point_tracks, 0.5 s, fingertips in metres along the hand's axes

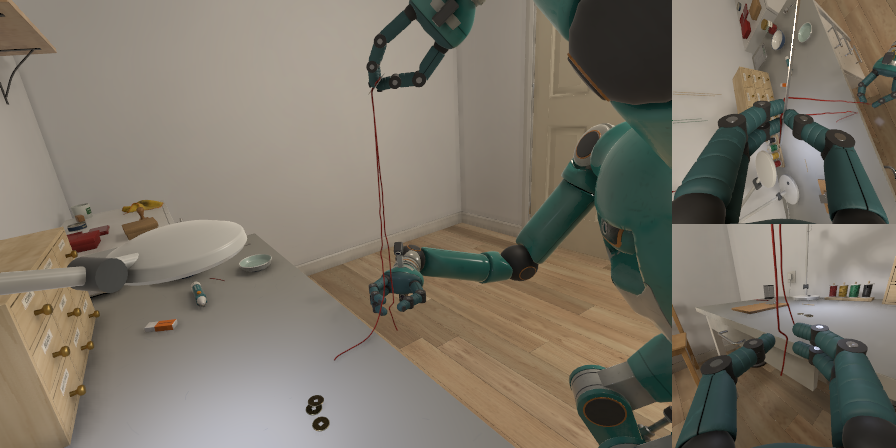R 105 151 692, -32 27 -91, -94 2 34, 18, tips 0 -18 145, 12 17 146, -12 17 146. L 66 -213 546, -65 56 52, 74 63 23, 0, tips 0 6 144, 12 -4 147, -12 -5 146. Camera 395, -13 -94 -30
0: (401.8, 277.8, 0.801)
1: (401.8, 304.4, 0.686)
2: (381.4, 303.2, 0.699)
3 thumb: (0.000, -0.018, 0.145)
4 index: (0.012, 0.017, 0.146)
5 middle: (-0.012, 0.017, 0.146)
10: (445.1, 7.5, 0.484)
11: (384.7, 82.8, 0.548)
12: (375.0, 72.9, 0.544)
13 thumb: (0.000, 0.006, 0.144)
14 index: (0.012, -0.004, 0.147)
15 middle: (-0.012, -0.005, 0.146)

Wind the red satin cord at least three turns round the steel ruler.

0: (401.7, 277.9, 0.801)
1: (398.2, 304.3, 0.687)
2: (384.8, 303.5, 0.696)
3 thumb: (0.000, -0.011, 0.146)
4 index: (0.012, 0.010, 0.146)
5 middle: (-0.012, 0.009, 0.147)
10: (445.1, 7.5, 0.483)
11: (384.7, 82.7, 0.548)
12: (375.1, 72.8, 0.543)
13 thumb: (0.000, -0.022, 0.125)
14 index: (0.012, 0.020, 0.132)
15 middle: (-0.012, 0.020, 0.132)
